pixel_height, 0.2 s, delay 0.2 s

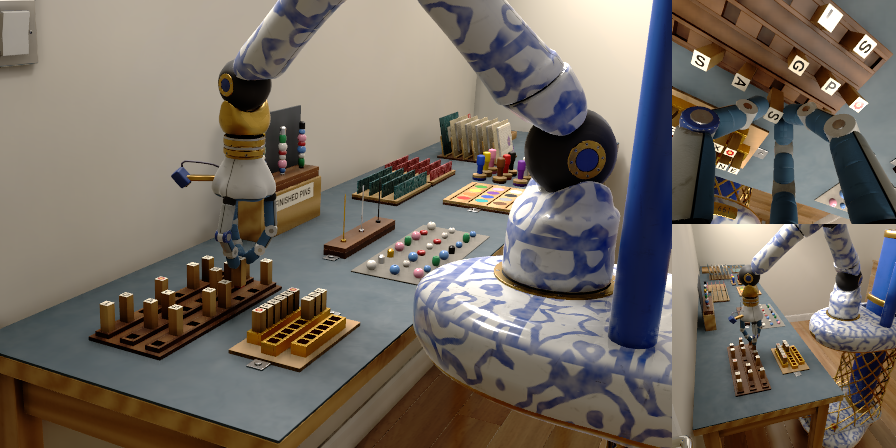R -124 402 1196, 0 100 -1, 43 1 90, 10, tips 0 -24 147, 7 4 146, -7 4 146. Base. Camera 482, 1 28 96, 100 -4 0

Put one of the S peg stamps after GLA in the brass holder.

R252232120501447501490t500503499i498499499m502499499 B500500500
